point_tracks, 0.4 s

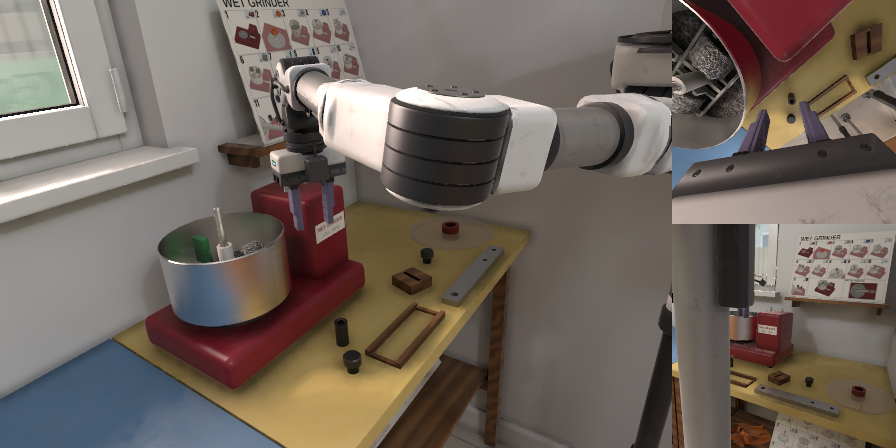R -37 -9 757, 7 92 40, 91 -22 36, 43. Base. Camera 498, -8 -92 -38
0: (306.0, 147.7, 0.709)
1: (295.2, 221.9, 0.745)
2: (329.8, 213.7, 0.768)
base: (0.000, 0.000, 0.000)

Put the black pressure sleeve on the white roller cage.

0: (326.9, 209.0, 0.717)
1: (314.7, 278.1, 0.758)
2: (350.8, 271.5, 0.769)
